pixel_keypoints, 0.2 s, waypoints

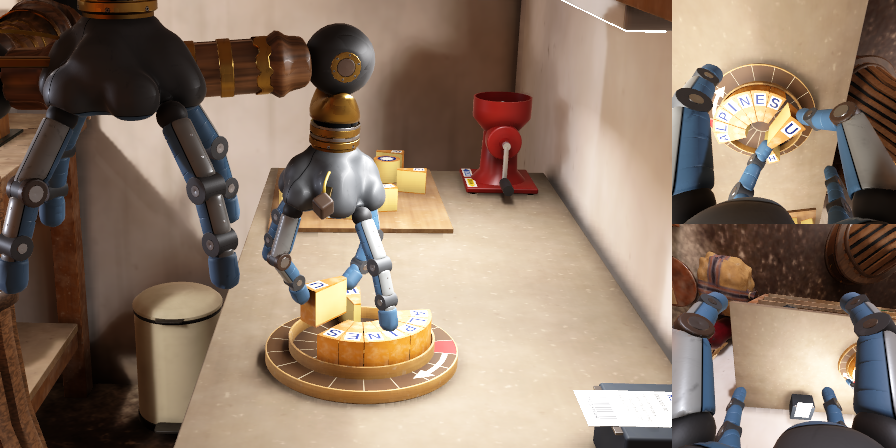R -169 10 804, -1 95 32, 64 -23 73, 195, tips 0 -110 179, 109 0 179, 0 109 179, -109 0 179. L -13 75 1219, -6 93 37, -77 20 -61, 55, tips 0 37 179, 116 0 177, 0 -37 179, -115 0 177. Base. Camera 573, 1 -95 -31

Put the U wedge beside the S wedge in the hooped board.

R288301500182568500389473500r500500500 L493467504469609508506592500t500492497i500500500m500511496r500500500 B500500500
